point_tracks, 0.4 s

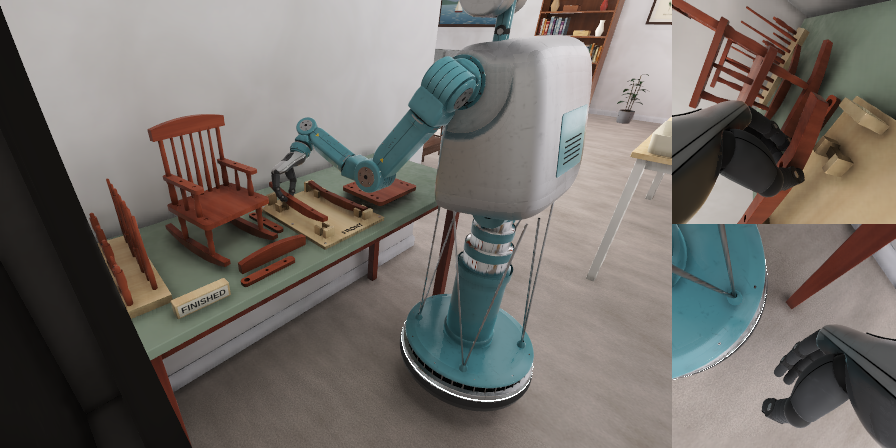R 685 182 1466, 50 87 -3, -56 34 76, 30, tips 15 24 124, 21 69 125, 4 69 125. L -154 -85 1114, 9 98 16, 71 -18 68, 13, tips 16 -31 124, 23 -58 125, 4 -60 126. Base. Camera 1260, 0 -87 -49
0: (487.6, 241.9, 1.469)
1: (508.1, 265.9, 1.447)
2: (497.1, 268.9, 1.484)
3: (0.015, 0.024, 0.124)
4: (0.021, 0.069, 0.125)
5: (0.004, 0.069, 0.125)
10: (281.0, 156.6, 1.094)
11: (289.7, 195.0, 1.125)
12: (281.3, 196.4, 1.103)
13: (0.016, -0.031, 0.124)
14: (0.023, -0.058, 0.125)
15: (0.004, -0.060, 0.126)
base: (0.000, 0.000, 0.000)

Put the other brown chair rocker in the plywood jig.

0: (487.6, 241.8, 1.469)
1: (508.2, 265.8, 1.447)
2: (497.1, 268.9, 1.485)
5: (0.004, 0.070, 0.125)
10: (279.2, 162.0, 1.104)
11: (288.5, 199.9, 1.128)
12: (283.3, 201.0, 1.115)
13: (0.019, -0.058, 0.114)
14: (0.020, -0.042, 0.118)
15: (0.005, -0.051, 0.122)
